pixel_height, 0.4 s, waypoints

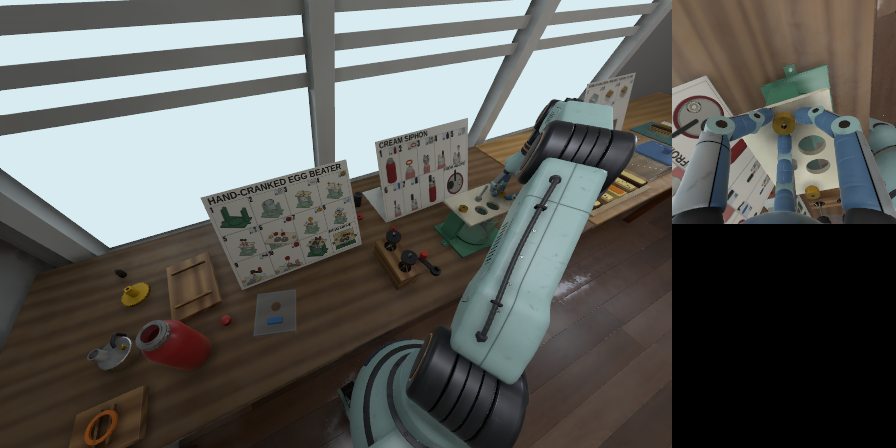R 565 513 571, 0 100 0, -42 0 -91, 30, tips 0 -23 147, 20 11 146, -19 12 147. Base. Head -25 50. Camera 666, 0 76 64, 100 0 0

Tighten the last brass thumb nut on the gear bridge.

R502191154500453500502t500499500i501501500m498500500 B500500500 E501500
